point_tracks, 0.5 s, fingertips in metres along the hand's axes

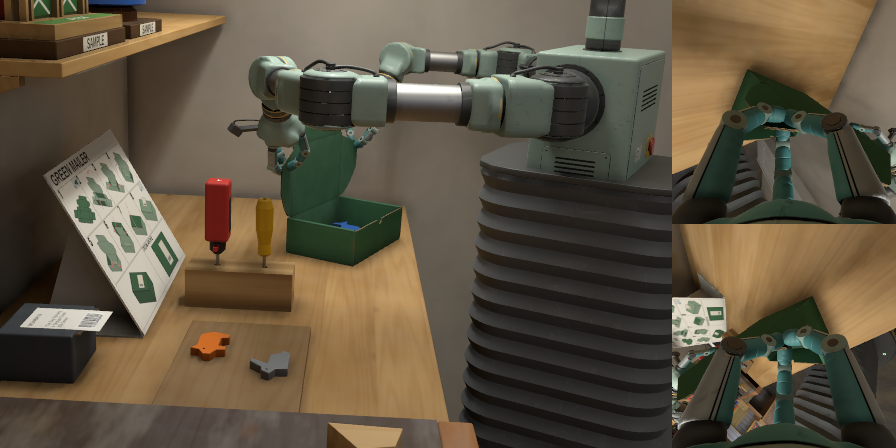R 45 -192 2087, -45 88 -16, 89 46 4, 1, tips 0 -7 143, 10 1 142, -7 5 143. L -104 -120 1811, 5 64 77, -57 -61 55, 0, tips 0 6 142, 9 -1 141, -6 -6 143. Base. Camera 1438, 5 -96 -27
0: (376.5, 99.2, 2.107)
1: (350.1, 140.3, 2.087)
2: (358.0, 144.5, 2.088)
3 thumb: (0.000, -0.007, 0.143)
4 index: (0.010, 0.001, 0.142)
5 middle: (-0.007, 0.005, 0.143)
10: (278.9, 122.5, 1.719)
11: (282.2, 162.1, 1.816)
12: (287.4, 167.7, 1.805)
13 thumb: (0.000, 0.006, 0.142)
14 index: (0.009, -0.001, 0.141)
15 middle: (-0.006, -0.006, 0.143)
base: (0.000, 0.000, 0.000)

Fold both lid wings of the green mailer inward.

0: (383.9, 103.5, 2.062)
1: (355.1, 145.6, 2.053)
2: (364.4, 149.2, 2.040)
3 thumb: (0.000, 0.006, 0.135)
4 index: (-0.010, -0.003, 0.130)
5 middle: (0.014, -0.011, 0.125)
10: (299.6, 125.0, 1.720)
11: (296.2, 165.4, 1.816)
12: (307.5, 169.0, 1.809)
13 thumb: (0.000, -0.006, 0.134)
14 index: (-0.009, 0.001, 0.131)
15 middle: (0.013, 0.011, 0.125)
